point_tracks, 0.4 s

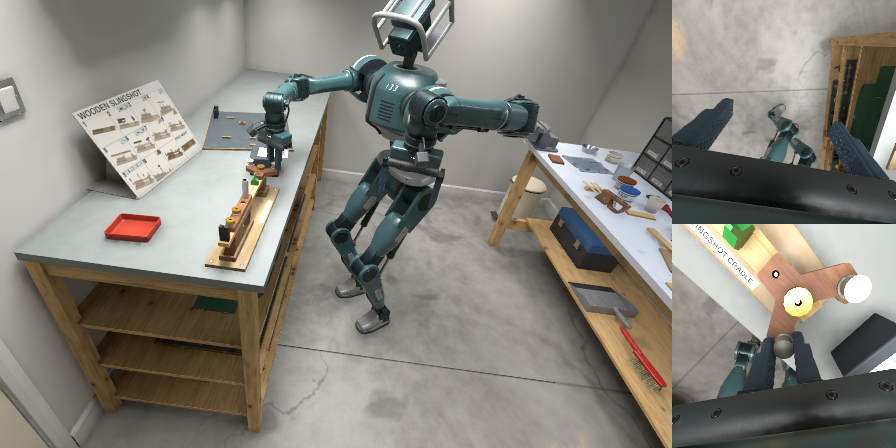R -211 -205 1220, -10 81 58, -82 -40 42, 20. L 167 -68 846, -10 81 58, -93 -28 23, 110. Base. Camera 690, 10 -81 -58
0: (273.7, 129.6, 1.151)
1: (278.0, 165.2, 1.212)
2: (269.2, 161.3, 1.229)
10: (416.8, 147.4, 0.776)
11: (378.9, 187.5, 0.861)
12: (432.5, 201.6, 0.831)
base: (0.000, 0.000, 0.000)

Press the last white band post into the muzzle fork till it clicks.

0: (273.6, 132.3, 1.157)
1: (276.7, 167.2, 1.220)
2: (270.1, 164.2, 1.233)
10: (416.7, 147.6, 0.776)
11: (378.8, 187.6, 0.861)
12: (432.3, 201.7, 0.831)
